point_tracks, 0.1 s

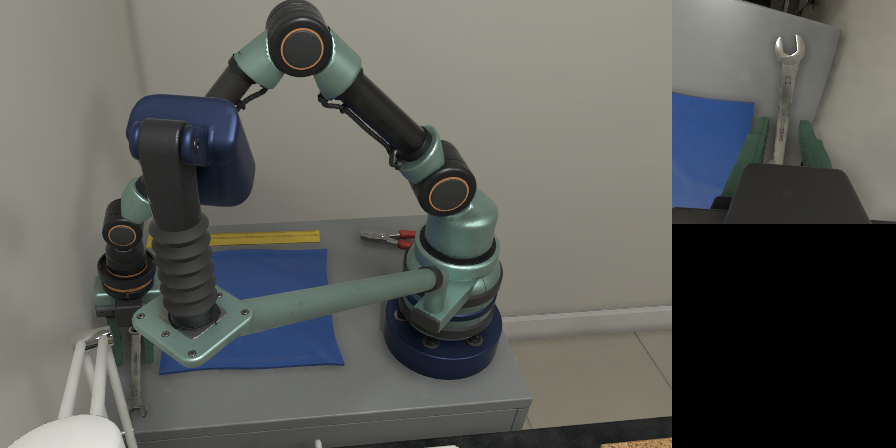R -285 185 882, -14 80 59, -96 4 -28, 30. Camera 728, 3 -79 -61
0: (128.1, 291.9, 0.811)
1: (151.1, 352.5, 0.889)
2: (114.1, 355.8, 0.875)

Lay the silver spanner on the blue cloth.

0: (128.1, 303.2, 0.822)
1: (151.5, 362.0, 0.900)
2: (115.0, 365.6, 0.886)
